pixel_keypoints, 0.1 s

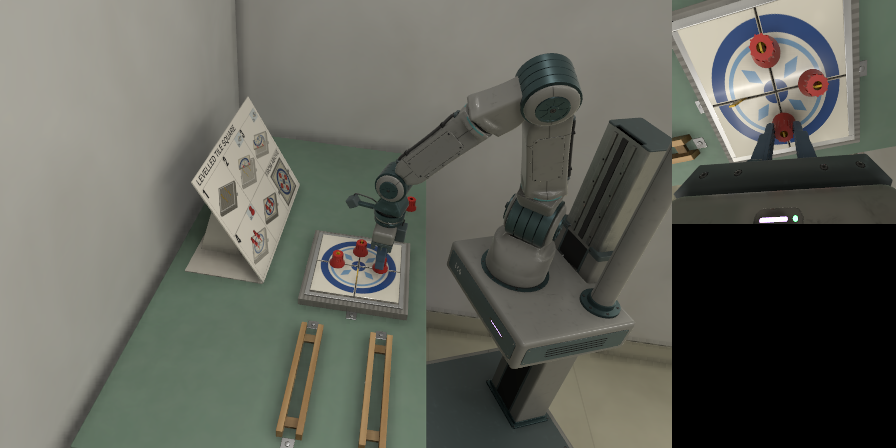R 107 85 1281, -8 78 62, 27 -58 77, 26. Base. Camera 915, 7 -78 -62

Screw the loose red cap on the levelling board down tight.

R551493500544564496544539504
